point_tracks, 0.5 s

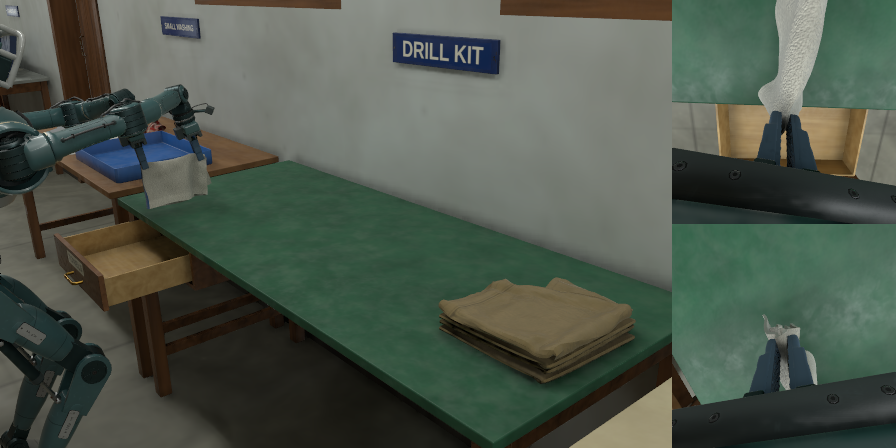R -443 -220 2209, 26 86 45, 45 30 -84, 11. L -600 -185 2130, 20 88 42, 45 30 -84, 8. Base. Camera 1519, -4 -94 -35
0: (185.1, 121.0, 2.155)
1: (197.0, 154.1, 2.222)
2: (199.7, 156.1, 2.196)
10: (130.5, 127.6, 2.079)
11: (144.1, 164.8, 2.118)
12: (142.2, 162.8, 2.142)
base: (0.000, 0.000, 0.000)

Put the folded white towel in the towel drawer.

0: (179.8, 122.6, 2.127)
1: (192.8, 156.8, 2.186)
2: (193.4, 158.8, 2.163)
10: (122.3, 127.0, 2.080)
11: (135.0, 164.5, 2.116)
12: (135.1, 162.5, 2.138)
